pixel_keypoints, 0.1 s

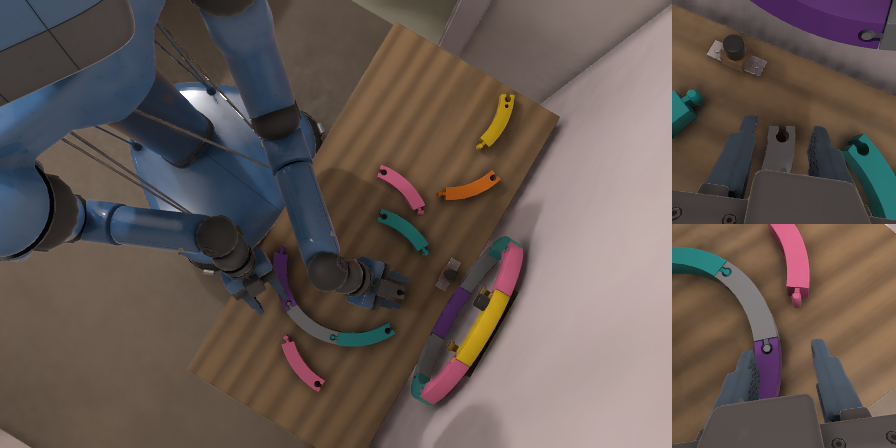R -137 156 1376, 36 60 72, -84 54 -2, 47. L 127 141 1392, 64 23 73, -30 95 -4, 47. Base. Camera 1462, 0 -5 -100

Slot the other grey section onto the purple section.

R399565498441596498415625498 L523584501554622501563577501 B500500500
